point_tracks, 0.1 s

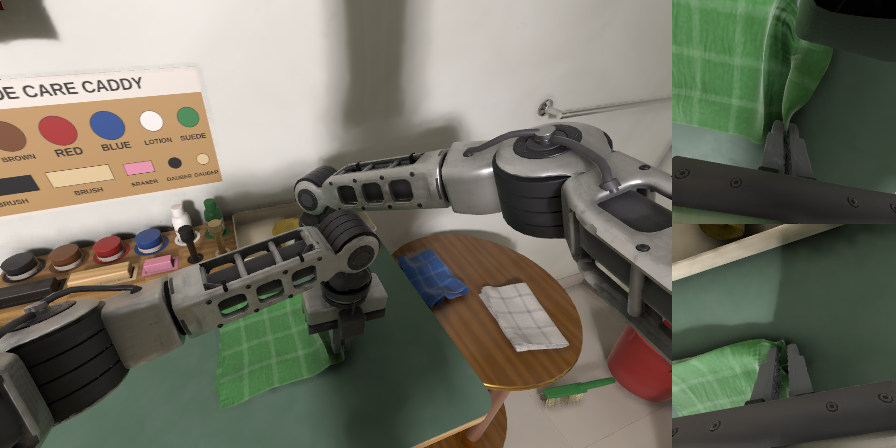R -29 117 608, -2 80 60, 95 -16 25, 11. L 7 188 513, -3 80 60, 96 -15 25, 4. Base. Head -10 37. Camera 1264, 0 -80 -60
0: (319.5, 235.6, 0.536)
1: (311.8, 287.2, 0.604)
2: (327.6, 283.8, 0.612)
10: (343.2, 290.2, 0.442)
11: (346.8, 339.8, 0.516)
12: (332.3, 343.5, 0.510)
base: (0.000, 0.000, 0.000)
head: (-0.175, 0.647)

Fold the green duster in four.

0: (317.8, 230.8, 0.529)
1: (311.7, 283.3, 0.597)
2: (325.2, 280.5, 0.604)
10: (340.9, 285.7, 0.435)
11: (346.3, 336.4, 0.510)
12: (330.2, 340.6, 0.503)
